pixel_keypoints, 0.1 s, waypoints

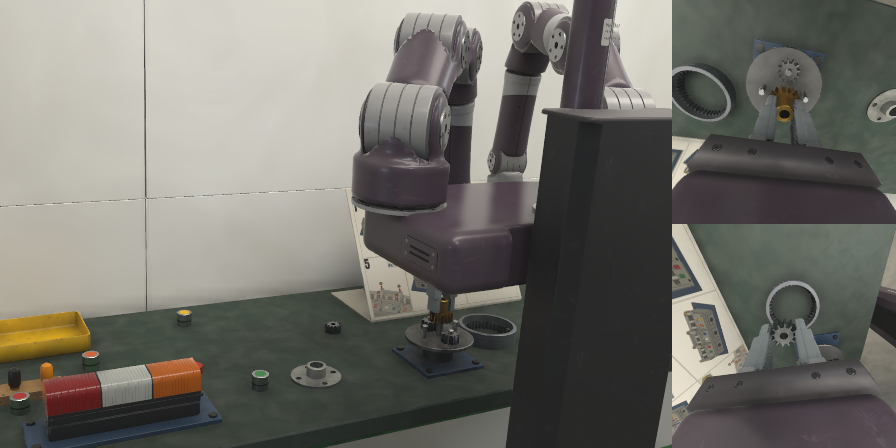R 331 89 1621, -6 96 26, 45 26 -85, 33. L 202 154 1493, -5 97 24, -89 7 -45, 23. Base. Camera 638, 6 -96 -26

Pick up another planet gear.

R663480500651558498663567503 L609538502598628506607626499 B501500501
